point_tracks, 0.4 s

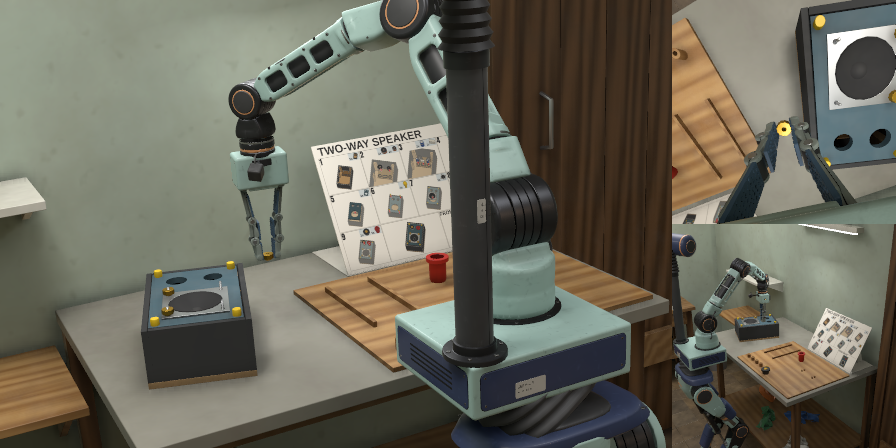R -128 43 1888, 7 95 31, -96 15 -24, 19. Base. Camera 796, -7 -95 -31
0: (260.0, 184.0, 1.852)
1: (276.4, 244.3, 1.893)
2: (255.7, 247.6, 1.884)
base: (0.000, 0.000, 0.000)

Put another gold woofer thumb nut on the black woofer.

0: (214.1, 191.2, 1.829)
1: (226.6, 251.6, 1.875)
2: (214.6, 255.8, 1.857)
